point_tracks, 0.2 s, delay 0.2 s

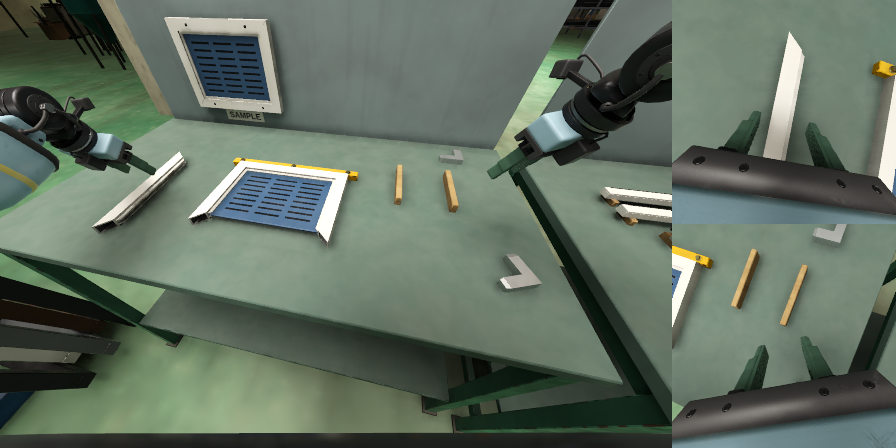R 326 -106 426, -15 33 93, 93 -26 25, 46. L -519 -144 584, 6 23 97, 99 9 -8, 63. Base. Head 0 47. Camera 402, 0 -68 -73
0: (580.0, 119.8, 0.315)
1: (492.8, 171.0, 0.418)
2: (518.8, 164.1, 0.435)
10: (83.1, 140.9, 0.468)
11: (150.7, 169.1, 0.581)
12: (121.3, 166.8, 0.588)
base: (0.000, 0.000, 0.000)
head: (-0.001, 0.820)

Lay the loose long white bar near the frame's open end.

0: (580.2, 119.7, 0.314)
1: (493.0, 171.0, 0.418)
2: (519.0, 164.1, 0.434)
10: (92.9, 153.3, 0.488)
11: (156.8, 177.8, 0.601)
12: (128.4, 175.7, 0.608)
